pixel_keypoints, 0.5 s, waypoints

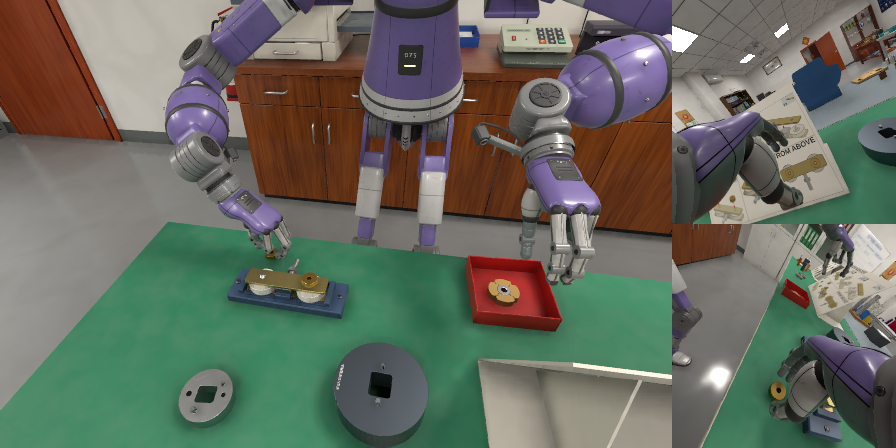R -136 47 735, 4 76 65, 91 24 -35, 37, tips 15 21 124, 24 73 125, 7 73 125, -10 40 66. L 275 50 480, -3 96 27, 0 -27 96, 66, tips 15 -6 124, 24 -87 126, 6 -87 125, -10 -40 66. Base. Camera 534, -5 -76 -65

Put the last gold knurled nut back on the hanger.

R423470513421533513447545510t500500500r500500500 L721420501688539497722573506t500500500i500500500m500501500r500500500 B499500500
